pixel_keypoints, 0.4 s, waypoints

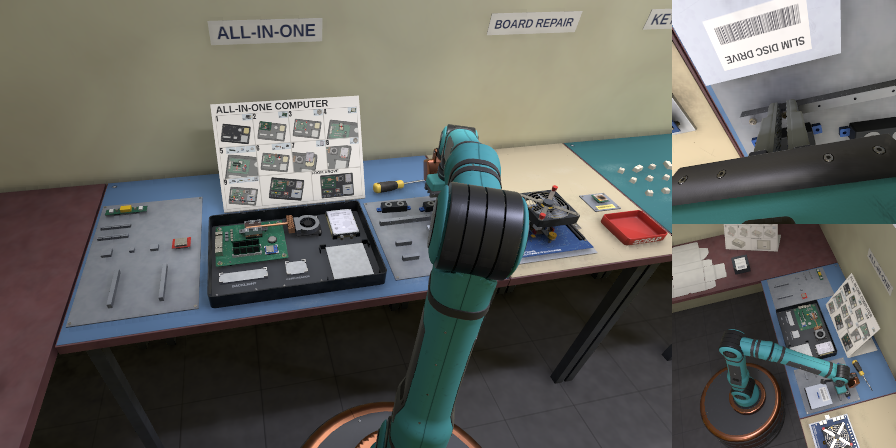R 300 -34 1218, -3 76 65, -98 11 -18, 8. Camera 786, 3 -76 -65

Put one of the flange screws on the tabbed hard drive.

R613422493608475492601476494
